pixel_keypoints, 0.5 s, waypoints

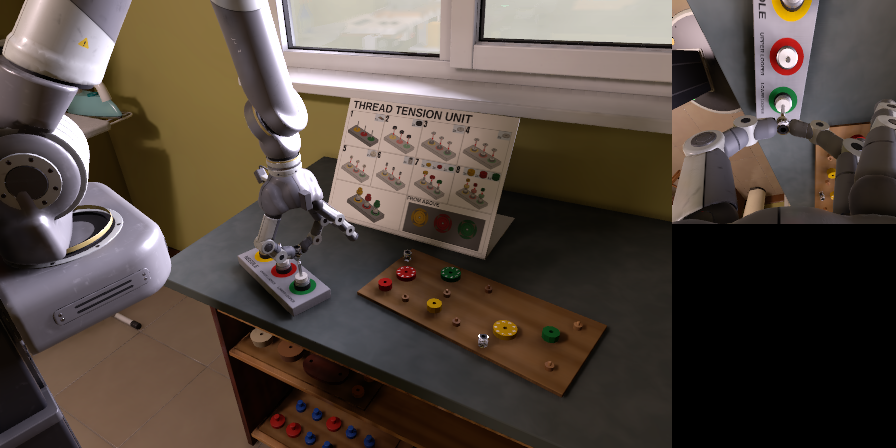R -73 55 973, 9 85 51, 79 -38 48, 12, tips 0 -20 158, 30 117 164, 0 15 160, -30 111 168. Camera 1406, -9 -85 -51

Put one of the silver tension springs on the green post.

R454465505459550508466543502t500501499i500493504m500497498r500500500
